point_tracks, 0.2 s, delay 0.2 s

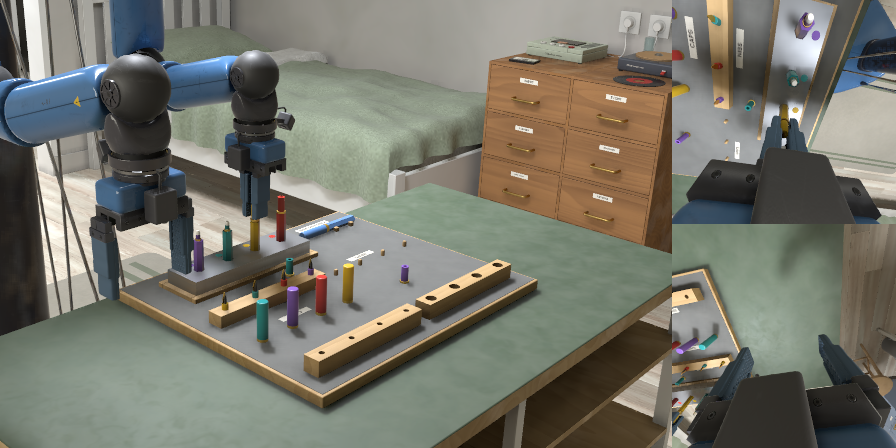R -225 59 1105, -2 93 36, -68 25 -69, 94. L -133 -24 1533, -3 93 36, -74 -26 62, 11. Base. Camera 1474, 3 -93 -36
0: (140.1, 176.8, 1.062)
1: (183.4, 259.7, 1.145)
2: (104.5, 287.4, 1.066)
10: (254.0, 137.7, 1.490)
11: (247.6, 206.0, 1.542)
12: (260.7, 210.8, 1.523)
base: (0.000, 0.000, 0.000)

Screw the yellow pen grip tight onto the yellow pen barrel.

0: (140.3, 176.7, 1.062)
1: (183.4, 259.6, 1.145)
2: (104.5, 287.3, 1.066)
10: (253.2, 138.0, 1.489)
11: (254.4, 205.6, 1.545)
12: (253.0, 211.5, 1.519)
